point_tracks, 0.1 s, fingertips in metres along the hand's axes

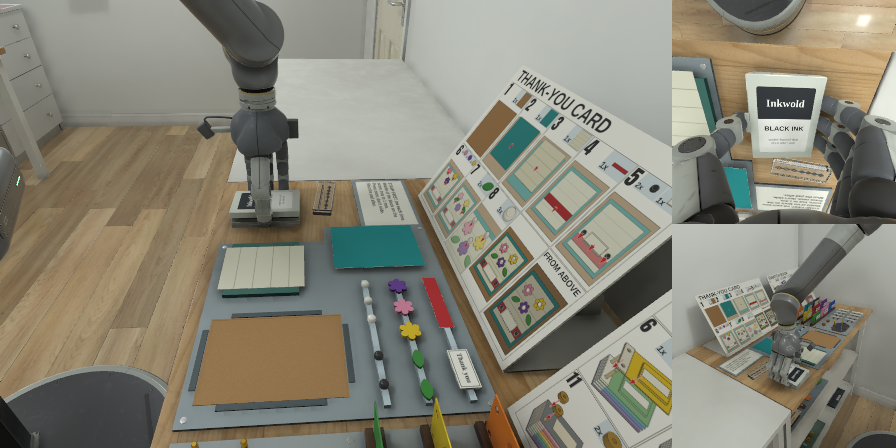R -131 -48 773, -2 84 54, -7 -54 84, 91, tips 0 -60 176, 30 54 178, 0 54 178, -30 54 178. Base. Camera 436, 2 -82 -57
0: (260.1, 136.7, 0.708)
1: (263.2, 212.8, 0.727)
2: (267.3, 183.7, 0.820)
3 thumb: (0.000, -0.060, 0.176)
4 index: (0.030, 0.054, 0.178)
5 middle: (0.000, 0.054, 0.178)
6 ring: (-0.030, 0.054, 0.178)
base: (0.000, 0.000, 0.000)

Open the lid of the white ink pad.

0: (260.1, 136.2, 0.713)
1: (263.0, 210.1, 0.731)
2: (266.7, 187.4, 0.814)
3 thumb: (0.000, -0.036, 0.174)
4 index: (0.030, 0.039, 0.177)
5 middle: (0.000, 0.039, 0.177)
6 ring: (-0.030, 0.039, 0.177)
